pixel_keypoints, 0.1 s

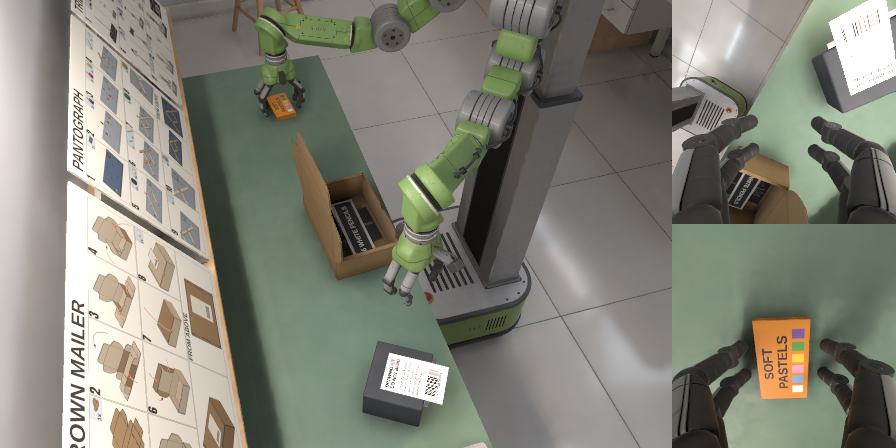R -158 -345 1756, 2 65 76, 93 -30 23, 80, tips 19 -48 147, 18 48 147, -18 48 147, -18 -48 147. L 149 113 1175, 1 65 76, -68 56 -47, 59, tips 18 37 146, 18 -37 146, -18 -37 147, -18 37 147. Base. Camera 1919, -1 -65 -76

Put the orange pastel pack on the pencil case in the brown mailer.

R441269501427328500462314501t500500501i500500500m500500500r500500500 L581527500562606499589566501t500499500i500500500m500500500r500500500 B500500500
